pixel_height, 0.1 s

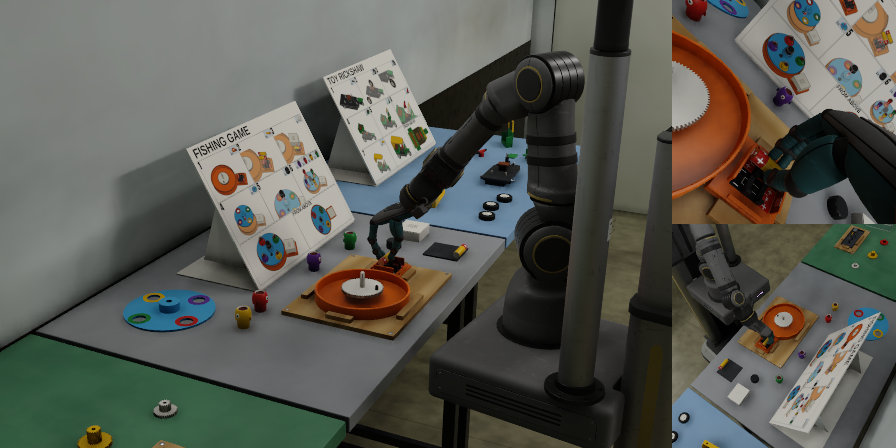R 96 711 1670, -1 100 -2, -88 0 48, 9, tips 13 28 104, 20 49 105, 6 50 105. Base. Camera 761, 0 36 93, 100 0 0

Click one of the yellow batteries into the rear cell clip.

R385254048500500500491t500504499i500497499m500498499
